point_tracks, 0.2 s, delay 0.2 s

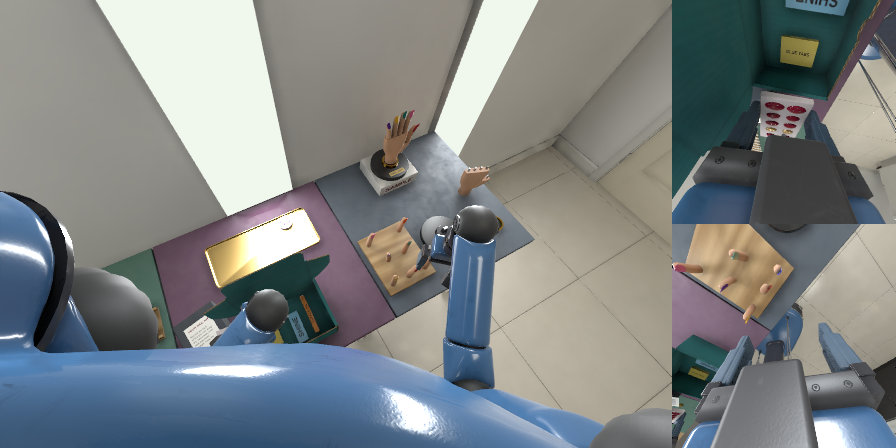R 263 110 774, 0 48 88, 97 20 -11, 94. L -206 261 746, -36 46 81, 37 87 -33, 64. Base. Camera 942, 0 -48 -88
0: (455.8, 246.9, 0.669)
1: (416.7, 261.9, 0.781)
2: (462.5, 271.6, 0.768)
10: (258.1, 320.4, 0.649)
11: (255.2, 347.7, 0.733)
12: (245.5, 313.5, 0.760)
base: (0.000, 0.000, 0.000)

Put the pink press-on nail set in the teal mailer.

0: (455.7, 246.7, 0.670)
1: (416.6, 261.7, 0.781)
2: (462.4, 271.4, 0.769)
10: (283.6, 304.5, 0.704)
11: (288.8, 334.3, 0.785)
12: (277.0, 305.4, 0.820)
